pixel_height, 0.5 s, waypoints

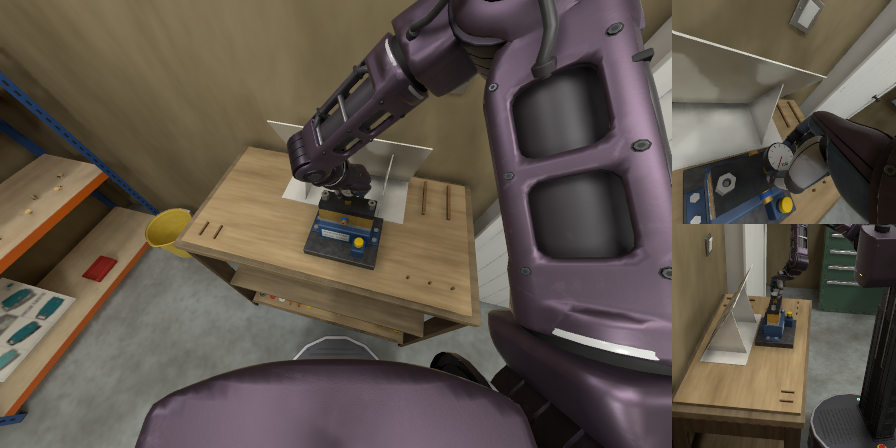R 30 404 352, -7 99 16, 90 0 43, 20, tips 12 17 104, 12 62 105, 5 38 53, -9 36 47, -18 35 42. Base. Head 0 57. Camera 624, 0 84 54, 100 0 0

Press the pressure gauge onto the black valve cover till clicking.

R348193210500500500485t504532488i506468488m500500500r500500500l500500500 B500500500 E500500
